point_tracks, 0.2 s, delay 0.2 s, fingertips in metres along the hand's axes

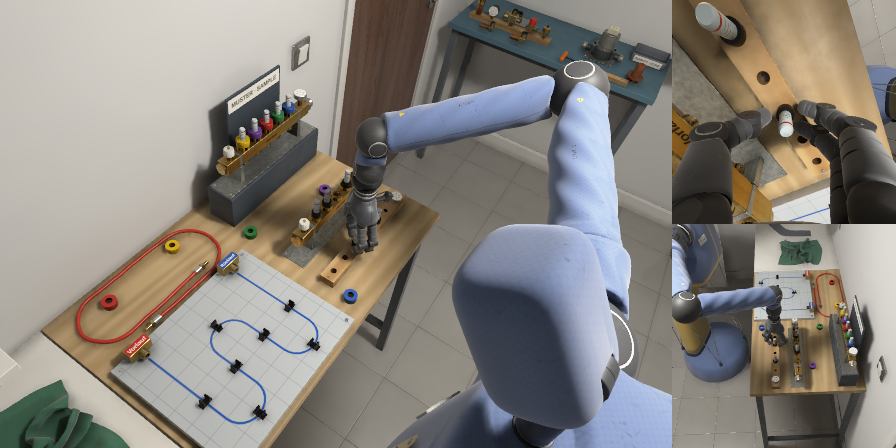R 56 42 1400, -9 66 75, 37 72 -59, 32, tips 0 -28 176, 15 27 178, -15 26 177. Camera 1118, 9 -66 -75
0: (360.8, 208.5, 1.310)
1: (351.7, 231.2, 1.415)
2: (359.1, 245.0, 1.384)
3 thumb: (0.000, -0.028, 0.176)
4 index: (0.015, 0.027, 0.178)
5 middle: (-0.015, 0.026, 0.177)

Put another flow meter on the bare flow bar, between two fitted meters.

0: (360.9, 208.1, 1.311)
1: (352.6, 232.4, 1.413)
2: (358.4, 243.1, 1.389)
3 thumb: (0.000, -0.022, 0.176)
4 index: (0.015, 0.019, 0.178)
5 middle: (-0.015, 0.020, 0.177)
